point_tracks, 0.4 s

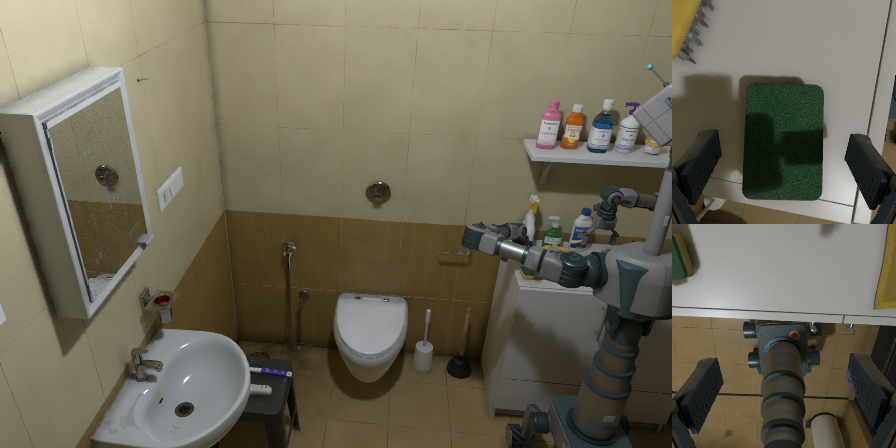R 1058 81 2192, -1 87 49, 100 2 -2, 96. L 854 193 2346, 48 75 45, 5 49 -87, 96. Base. Camera 2162, 1 -87 -50
0: (604.4, 217.1, 2.133)
1: (582.4, 242.8, 2.193)
2: (611.3, 243.4, 2.191)
10: (523.4, 247.3, 2.291)
11: (537.6, 275.2, 2.295)
12: (527.6, 260.1, 2.396)
base: (0.000, 0.000, 0.000)

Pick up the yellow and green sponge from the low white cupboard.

0: (604.3, 217.1, 2.132)
1: (582.3, 242.7, 2.193)
2: (611.2, 243.3, 2.191)
10: (523.2, 250.6, 2.301)
11: (537.3, 278.3, 2.305)
12: (527.4, 263.1, 2.406)
